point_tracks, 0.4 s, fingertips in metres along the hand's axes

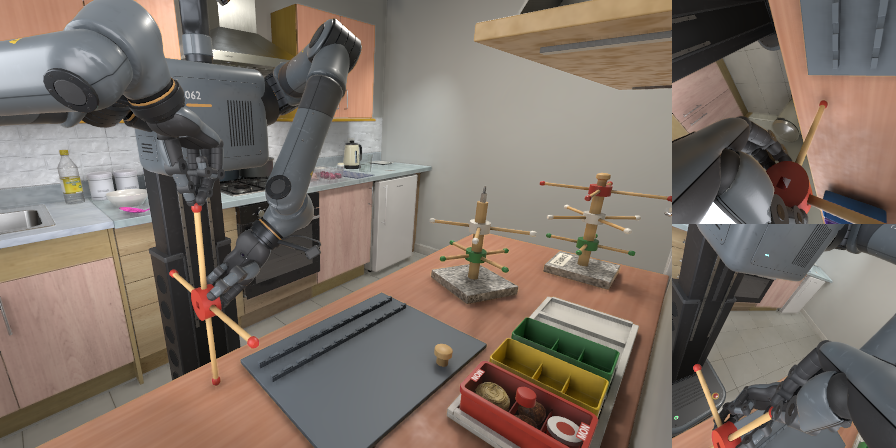R -221 -45 525, 0 95 30, 29 -28 91, 0, tips 18 45 123, 24 56 125, 6 50 124, -13 40 63. L -216 132 587, -50 50 -71, 47 -53 -71, 46, tips 17 -15 123, 26 -77 124, 6 -77 124, -14 -43 56. Base. Camera 474, 0 -95 -30
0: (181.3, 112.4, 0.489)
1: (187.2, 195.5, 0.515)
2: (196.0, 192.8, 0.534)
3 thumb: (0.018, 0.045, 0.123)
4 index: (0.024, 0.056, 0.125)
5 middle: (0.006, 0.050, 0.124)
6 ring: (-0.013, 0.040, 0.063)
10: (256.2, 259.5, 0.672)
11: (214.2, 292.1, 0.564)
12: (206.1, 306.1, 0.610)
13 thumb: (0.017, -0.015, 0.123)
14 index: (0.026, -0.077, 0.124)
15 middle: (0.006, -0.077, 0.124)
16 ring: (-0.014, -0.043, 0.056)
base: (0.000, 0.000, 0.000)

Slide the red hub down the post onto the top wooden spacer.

0: (181.9, 117.7, 0.490)
1: (187.6, 200.3, 0.517)
2: (196.3, 197.5, 0.535)
3 thumb: (0.018, 0.051, 0.121)
4 index: (0.024, 0.052, 0.124)
5 middle: (0.006, 0.048, 0.124)
6 ring: (-0.013, 0.041, 0.063)
10: (257.2, 258.9, 0.673)
11: (214.4, 293.0, 0.570)
12: (208.0, 303.7, 0.606)
13 thumb: (0.022, -0.057, 0.110)
14 index: (0.026, -0.056, 0.119)
15 middle: (0.005, -0.055, 0.117)
16 ring: (-0.013, -0.043, 0.056)
